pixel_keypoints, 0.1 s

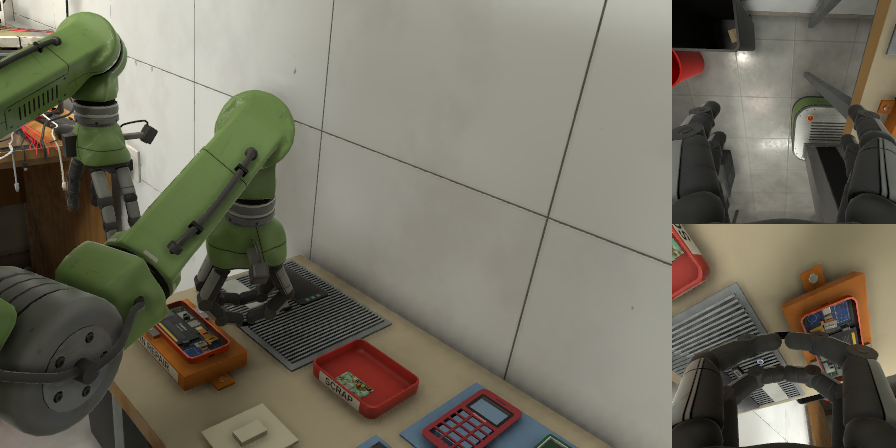R -121 116 739, -13 85 51, -94 5 -34, 2, tips 18 -9 131, 18 9 131, -18 6 129, -18 -6 129. L -359 -11 888, -10 91 40, 68 36 -65, 126, tips 18 74 147, 18 -74 147, -18 -74 147, -18 74 147. Base. Camera 1205, 10 -91 -40

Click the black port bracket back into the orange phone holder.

R380530469379648469366655465t500504497i500492495m500495497r500505497 L263375500289513500250464500 B500500500
